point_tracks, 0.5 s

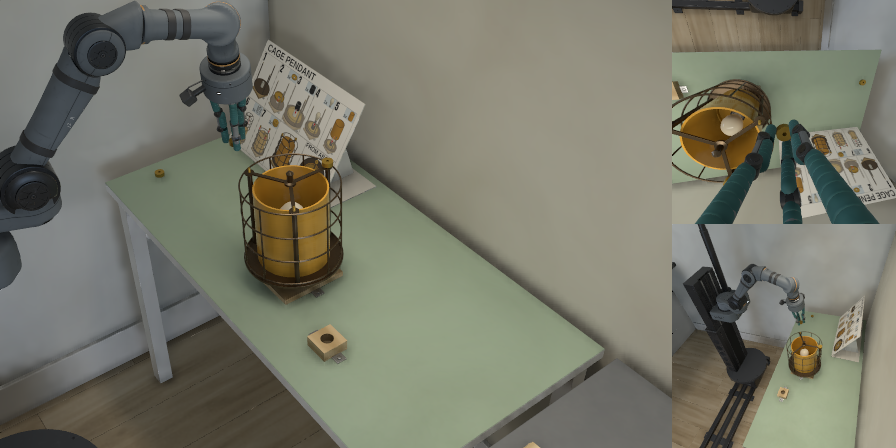R -216 -183 1827, 1 65 76, -98 -16 15, 24. Base. Camera 1333, -1 -78 -63
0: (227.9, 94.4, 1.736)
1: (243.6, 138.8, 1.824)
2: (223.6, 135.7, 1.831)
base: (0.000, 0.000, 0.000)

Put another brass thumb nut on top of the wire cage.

0: (243.1, 103.7, 1.713)
1: (255.4, 147.8, 1.802)
2: (239.2, 145.8, 1.806)
